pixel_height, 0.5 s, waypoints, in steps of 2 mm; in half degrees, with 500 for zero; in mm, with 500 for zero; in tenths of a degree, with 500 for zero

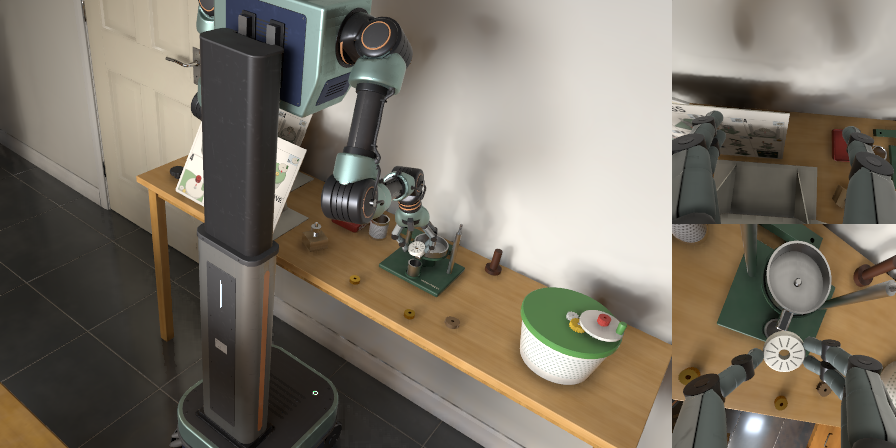R 319 950 1350, 29 94 16, 95 -26 -20, 43, tips 0 -31 146, 12 29 147, -12 29 147. L -31 700 1841, 29 87 41, 82 0 -57, 126, tips 0 75 145, 12 -74 147, -12 -74 147. Base. Camera 1862, 6 55 83, 100 -10 0

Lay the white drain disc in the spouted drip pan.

R432234448482484527496t500502500i500499500m500498500 L304082581500500500500 B500500500
